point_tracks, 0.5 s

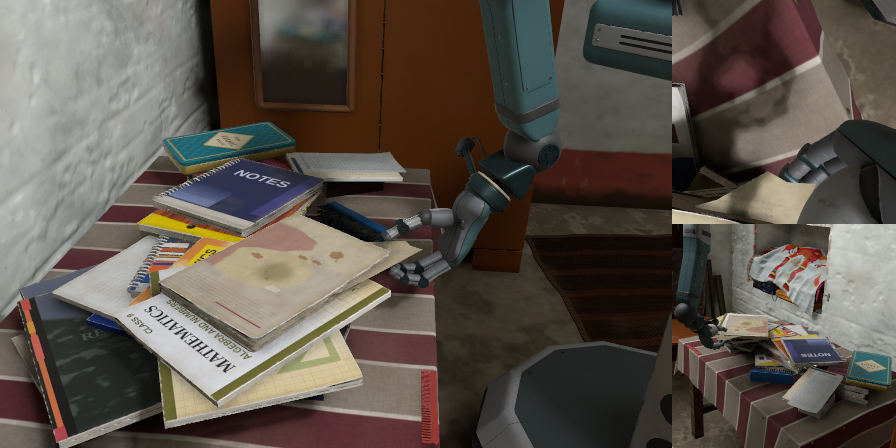R 82 39 889, -96 23 -15, 16 91 39, 36, tips 16 22 124, 21 73 125, 4 72 125. Camera 1122, 0 -88 -47
0: (473.4, 231.2, 0.906)
1: (391.3, 232.9, 0.878)
2: (396.0, 268.3, 0.900)
3: (0.016, 0.022, 0.124)
4: (0.021, 0.073, 0.125)
5: (0.004, 0.072, 0.125)

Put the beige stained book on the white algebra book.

0: (446.2, 197.5, 0.925)
1: (363.5, 214.5, 0.928)
2: (377.3, 244.5, 0.948)
3: (0.016, 0.024, 0.124)
4: (0.021, 0.070, 0.125)
5: (0.004, 0.071, 0.125)
